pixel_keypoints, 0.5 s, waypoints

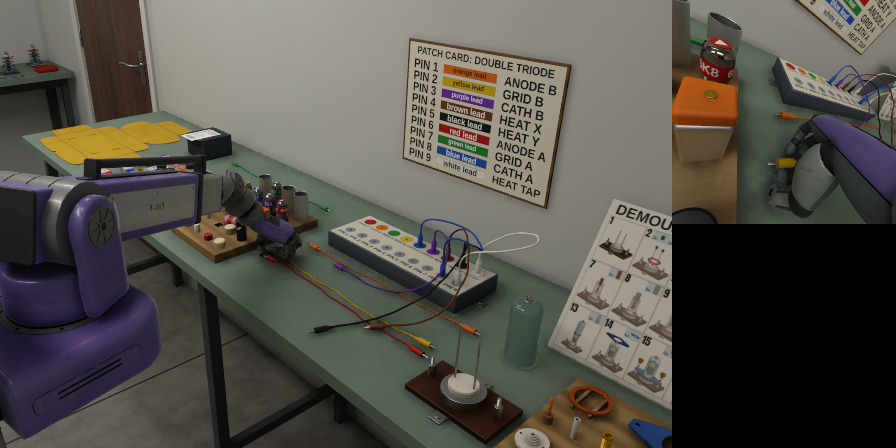R -137 80 1476, -2 84 53, 100 -2 7, 8, tips 18 29 104, 18 67 105, 6 36 86, -9 31 78, -18 32 70. Base. Camera 708, 1 -90 -43

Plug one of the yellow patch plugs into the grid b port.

R447485499437552491450547502t499500500i500500500m500500500r500500500l501500500 B500500500
